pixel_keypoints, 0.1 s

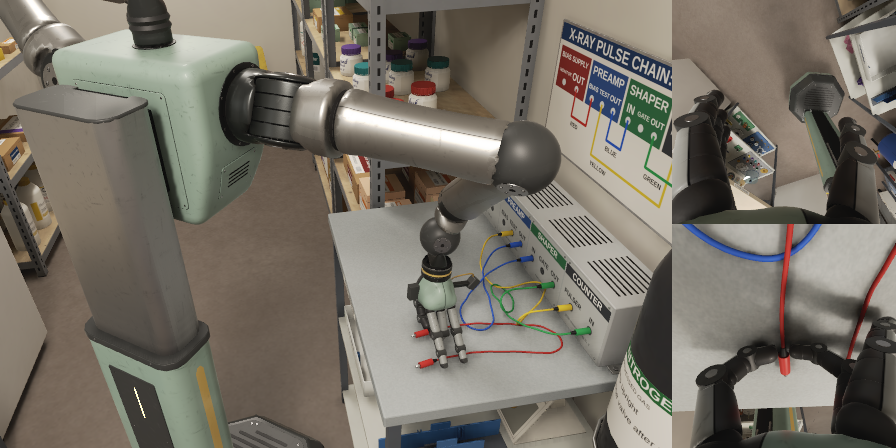R 198 231 1146, -1 89 46, 32 44 -84, 11, tips 0 -16 129, 23 98 133, 0 13 130, -23 103 129. L -444 -290 1409, 4 84 53, 88 22 -42, 126, tips 0 76 145, 23 -74 147, 0 -74 147, -23 -74 147. Camera 819, -4 -84 -54

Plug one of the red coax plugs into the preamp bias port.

R597591500590657497594667502t500502500i500505495m500495500r500500500 L319263500351338500309326500
